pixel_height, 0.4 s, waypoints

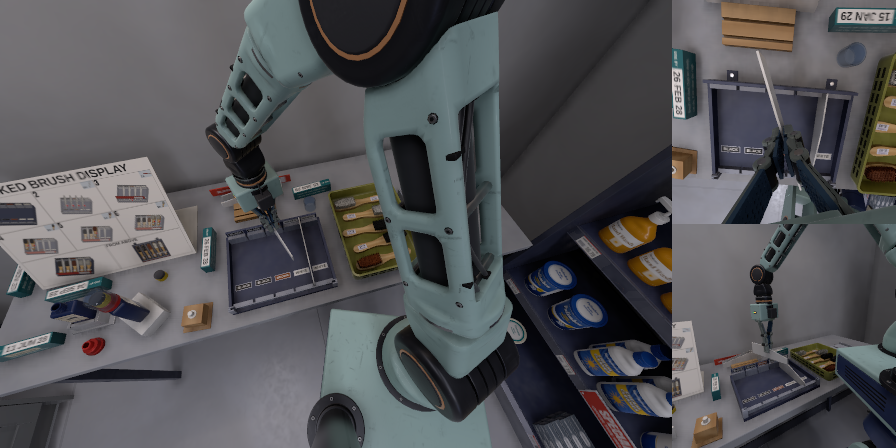R -173 552 345, 0 100 0, 81 0 58, 2. Base. Camera 695, 0 85 53, 100 0 0

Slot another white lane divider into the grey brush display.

R279237132499533500498 B500500500
